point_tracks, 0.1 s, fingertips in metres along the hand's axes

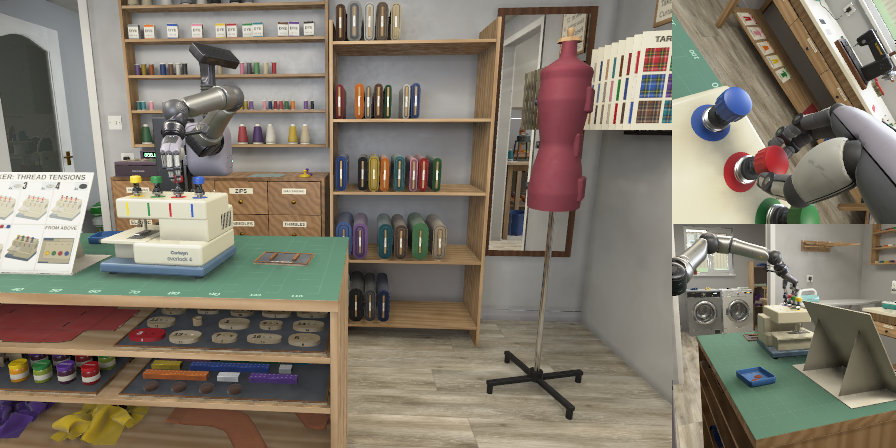R -435 -129 1213, 1 98 22, 11 22 -97, 20, tips 11 24 104, 21 56 105, 5 56 105, -8 35 48. Base. Camera 388, 0 -98 -21
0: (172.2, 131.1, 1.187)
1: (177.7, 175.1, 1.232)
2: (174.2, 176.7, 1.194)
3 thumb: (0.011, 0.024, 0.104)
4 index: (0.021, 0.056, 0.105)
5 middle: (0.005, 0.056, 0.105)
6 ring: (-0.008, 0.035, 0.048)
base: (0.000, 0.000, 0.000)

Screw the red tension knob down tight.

0: (173.0, 131.1, 1.187)
1: (179.8, 175.5, 1.223)
2: (173.1, 176.3, 1.201)
3 thumb: (0.015, 0.042, 0.098)
4 index: (0.019, 0.048, 0.103)
5 middle: (0.005, 0.048, 0.102)
6 ring: (-0.008, 0.036, 0.047)
